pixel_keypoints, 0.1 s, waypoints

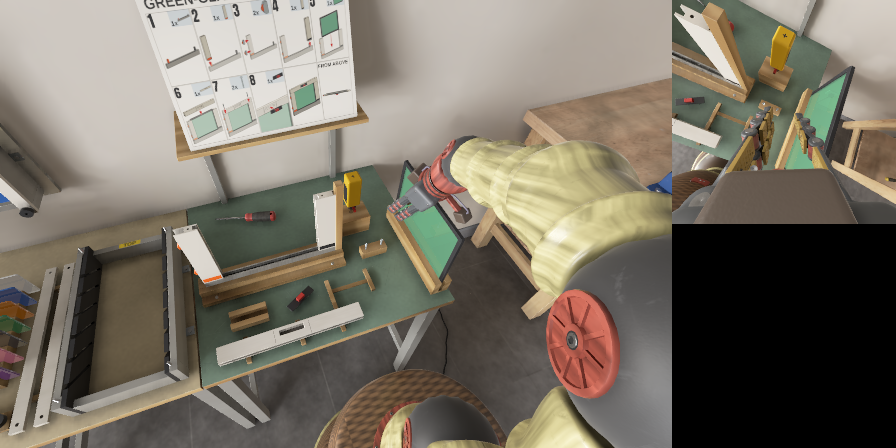R 163 -45 793, -18 19 96, 71 -65 26, 34. Base. Head -19 52. Camera 864, 0 -62 -78

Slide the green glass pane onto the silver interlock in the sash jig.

R609438494575464498592448495 B500499500 E502500
